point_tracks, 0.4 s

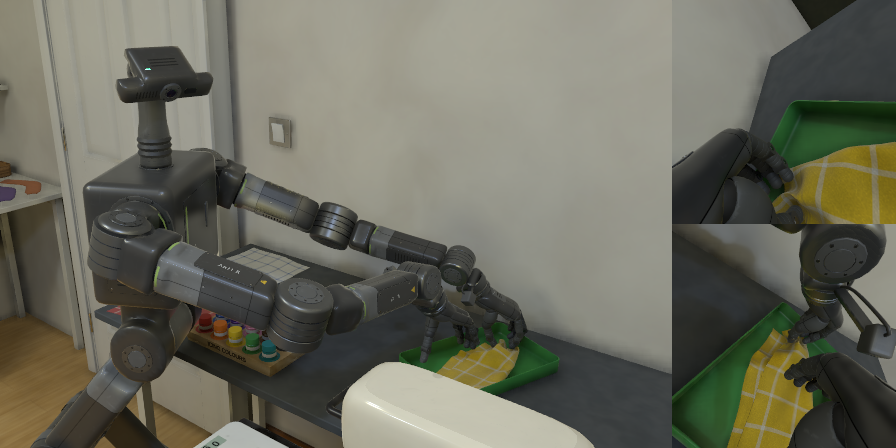R 233 268 1424, -1 94 34, 80 -20 57, 96, tips 15 -12 123, 21 106 124, 4 106 125, -13 107 121, -27 102 104. L 388 276 1543, 6 91 41, -99 1 14, 26, tips 15 -28 123, 21 -68 125, 4 -70 125, -13 -67 121, -28 -69 109. Base. Camera 831, 0 -94 -35
0: (446.7, 297.3, 1.383)
1: (423.6, 356.1, 1.391)
2: (461.8, 339.5, 1.457)
3: (0.015, -0.012, 0.123)
4: (0.021, 0.106, 0.124)
5: (0.004, 0.106, 0.125)
6: (-0.013, 0.107, 0.121)
7: (-0.027, 0.102, 0.104)
10: (503.4, 296.9, 1.493)
11: (491.4, 341.2, 1.546)
12: (511.4, 341.5, 1.540)
13: (0.015, -0.028, 0.123)
14: (0.021, -0.068, 0.125)
15: (0.004, -0.070, 0.125)
16: (-0.013, -0.067, 0.121)
17: (-0.028, -0.069, 0.109)
base: (0.000, 0.000, 0.000)

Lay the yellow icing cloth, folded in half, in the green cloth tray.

0: (446.7, 297.3, 1.383)
1: (423.6, 356.0, 1.391)
2: (461.8, 339.4, 1.457)
4: (0.022, 0.106, 0.124)
5: (0.004, 0.107, 0.126)
7: (-0.028, 0.105, 0.102)
10: (504.6, 288.2, 1.485)
11: (490.7, 333.1, 1.538)
12: (514.3, 333.4, 1.531)
13: (0.015, -0.023, 0.124)
14: (0.021, -0.071, 0.126)
15: (0.004, -0.071, 0.125)
16: (-0.013, -0.072, 0.121)
17: (-0.027, -0.074, 0.109)
